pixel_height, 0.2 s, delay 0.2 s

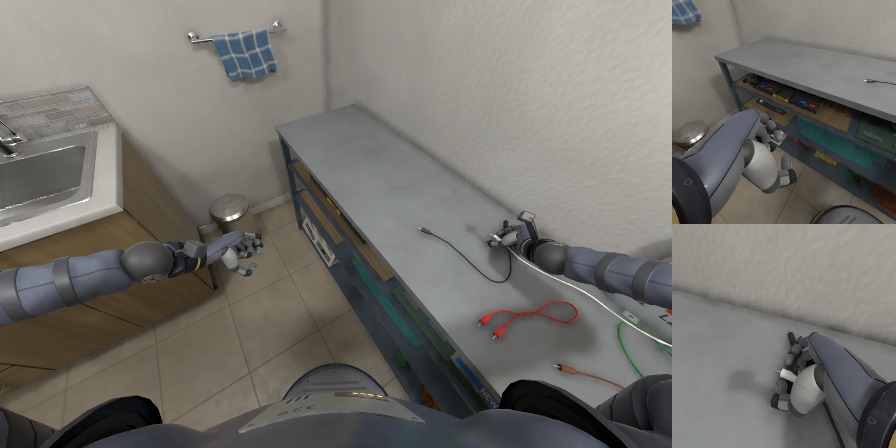R 503 595 415, -33 82 47, 81 0 58, 14, tips 17 27 106, 18 67 108, 6 44 73, -10 40 66, -22 39 59. L -194 506 280, 57 82 -8, -14 0 -99, 13, tips 17 -27 107, 17 -67 107, 7 -44 74, -10 -40 66, -22 -39 60. Base. Head -2 52. Camera 596, 0 79 62, 100 0 0

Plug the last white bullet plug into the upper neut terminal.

R491237000500500500499t500500500i500500500m499499502r500500500l500500500 L258260090500500500501t500500500i501500500m500500500r500500500l500500499 B500500500
